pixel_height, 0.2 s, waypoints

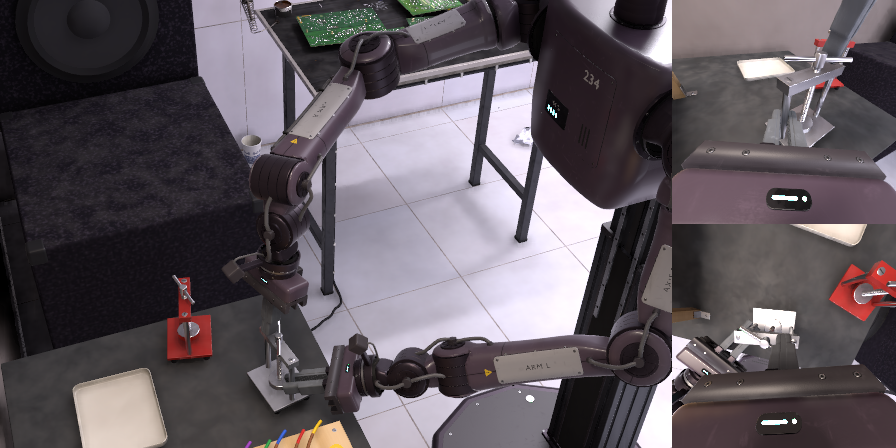R -94 1130 1062, -13 98 -12, -67 0 74, 0. L -55 1209 1005, -94 31 13, 14 0 99, 10. Camera 1269, 1 65 76, 100 -2 0

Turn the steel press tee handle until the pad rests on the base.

R285324138500500500500 L291382059500500500491
